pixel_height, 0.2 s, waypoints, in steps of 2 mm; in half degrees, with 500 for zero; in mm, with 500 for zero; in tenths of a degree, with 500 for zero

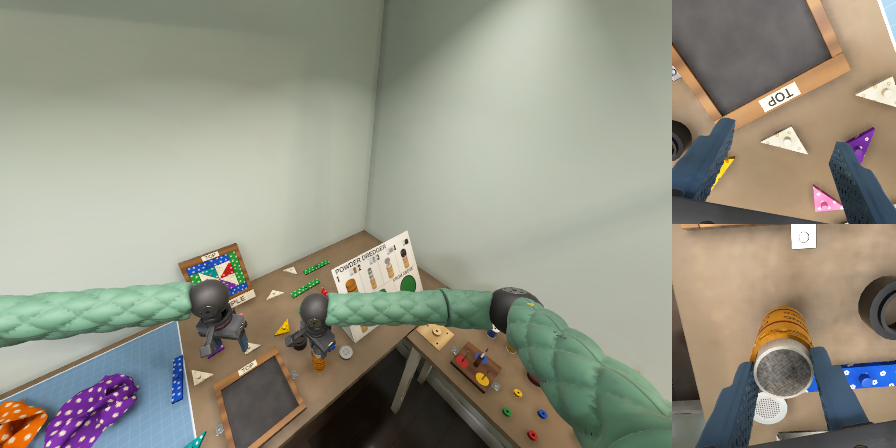R -55 747 386, 0 100 0, -72 0 69, 39. L -302 653 350, 0 100 0, -100 0 10, 70. Base. Camera 1645, 0 55 83, 100 0 0

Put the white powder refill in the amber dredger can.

R318349449500500500517 L230344496 B500500500
